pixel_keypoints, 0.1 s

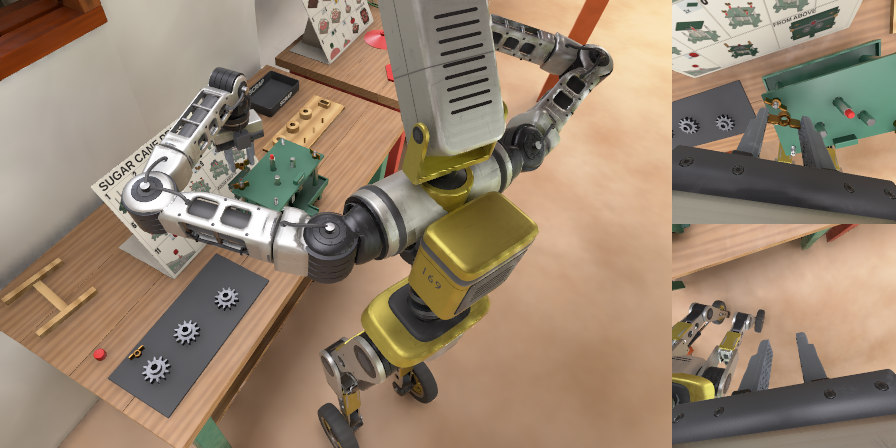R 274 -315 1108, -5 61 79, 50 -67 55, 30. L -224 -145 1015, -5 62 78, 85 -39 35, 37. Base. Camera 975, 5 -61 -79

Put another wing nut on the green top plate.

R617254500601324500608309500 L412324524427380520409390524 B500500500
